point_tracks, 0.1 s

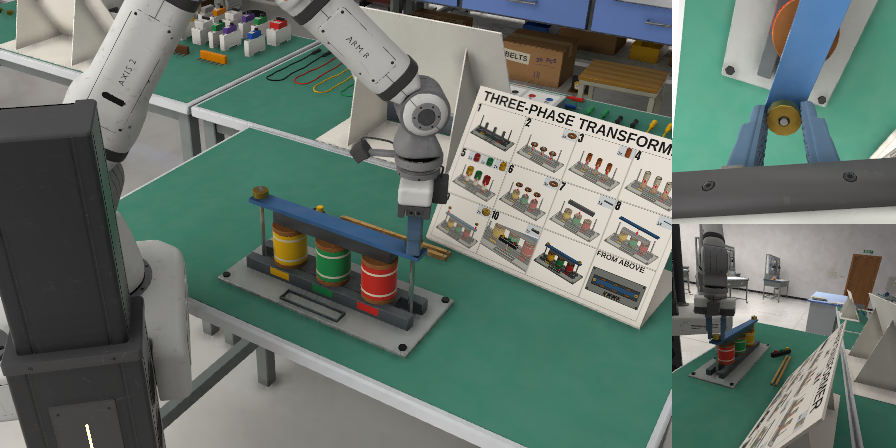R 121 26 1219, 1 85 53, 17 -52 84, 27. Base. Camera 1620, 0 -85 -52
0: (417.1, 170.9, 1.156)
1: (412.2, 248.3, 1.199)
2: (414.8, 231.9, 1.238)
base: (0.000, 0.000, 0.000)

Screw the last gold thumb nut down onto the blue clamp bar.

0: (417.9, 170.9, 1.156)
1: (408.9, 245.9, 1.205)
2: (418.3, 234.5, 1.232)
